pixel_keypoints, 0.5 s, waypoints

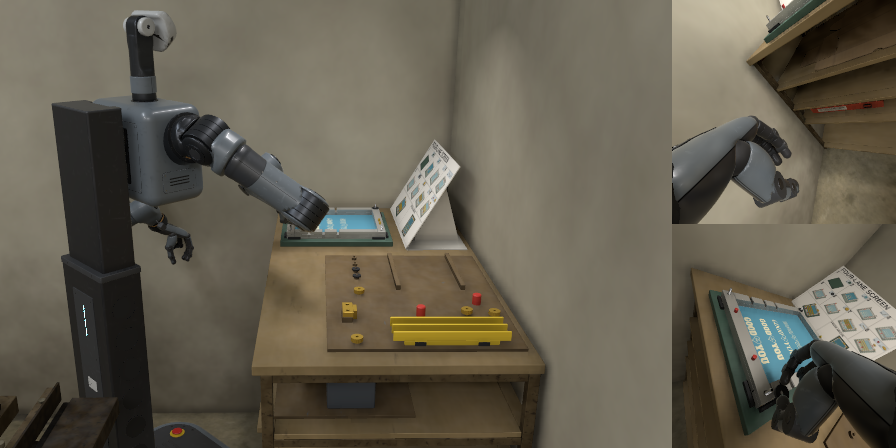R -131 -3 2076, -1 95 31, 78 -19 60, 7, tips 17 29 108, 25 59 109, 6 45 65, -13 42 58. L -521 114 2230, -1 95 31, -69 22 -69, 30, tips 17 -24 124, 26 -70 125, 6 -70 125, -13 -41 66. Base. Camera 1597, 1 -95 -31

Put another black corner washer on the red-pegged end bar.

R456442503454498505459497502t501505498i500496498m500500500r500500500 L342499500337553498351546501t500500500i500500500m500500500r500500499 B500500500
